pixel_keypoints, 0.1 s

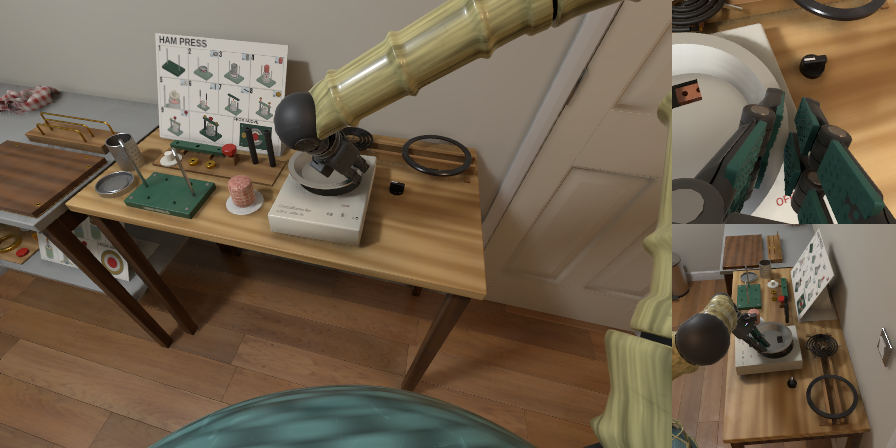R 42 -122 692, 41 16 90, 69 59 -42, 13. Camera 1401, 0 -68 -73

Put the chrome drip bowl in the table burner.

R495387500515413497521420504
